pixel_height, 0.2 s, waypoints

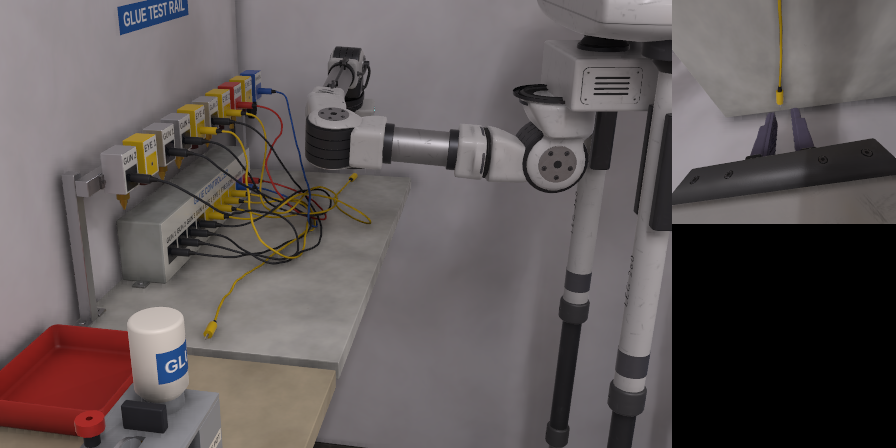R 28 486 1756, 2 92 39, -100 -1 8, 21. Base. Camera 573, 0 36 93, 100 1 0

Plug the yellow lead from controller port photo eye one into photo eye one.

R350159055500520501500 B500500500
